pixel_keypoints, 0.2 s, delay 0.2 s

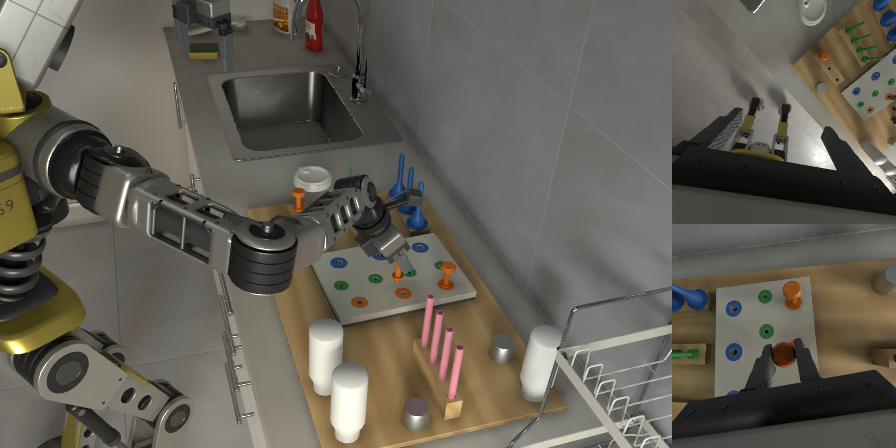R 122 70 1358, 44 57 69, 44 54 -72, 29. L -252 -323 1383, -2 81 58, 77 39 -51, 110. Base. Camera 949, 2 -81 -58

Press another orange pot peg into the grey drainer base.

R545515499567564491573573506 L364157500 B500500500
